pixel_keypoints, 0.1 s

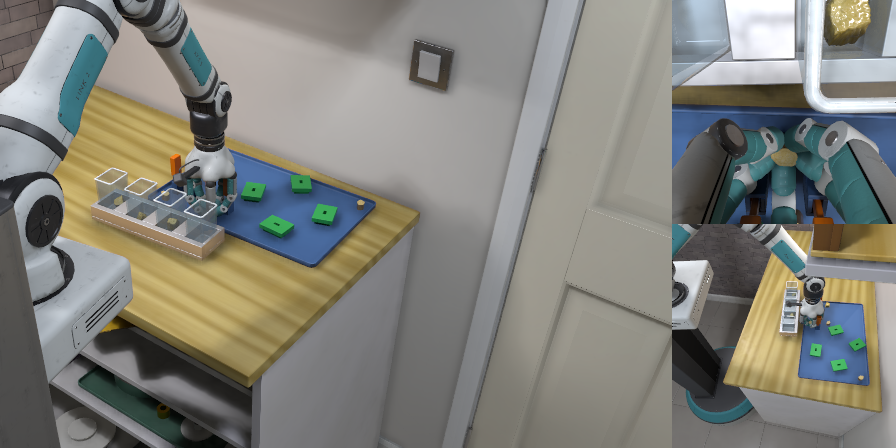R -261 -32 1563, -8 83 56, -15 -56 81, 13, tips 0 -13 146, 13 -4 147, 10 12 146, -9 11 146, -13 -4 147. Base. Camera 894, 8 -82 -56

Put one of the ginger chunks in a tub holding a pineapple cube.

R374376486375457490375449483t500505497i492503496m494493496r505494496l509502496 B500500500
